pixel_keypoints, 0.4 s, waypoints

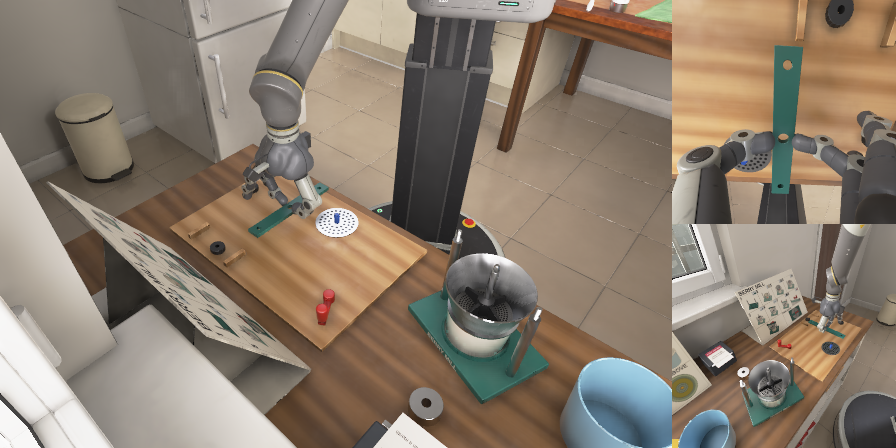R -97 -37 1008, 0 73 68, -75 -45 49, 20, tips 0 -23 158, 30 102 172, 0 20 161, -30 103 172. Base. Camera 1461, -1 -74 -68

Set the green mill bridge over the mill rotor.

R462390453471467461461461453t500511494i500495502m500482491r500495503 B500500500
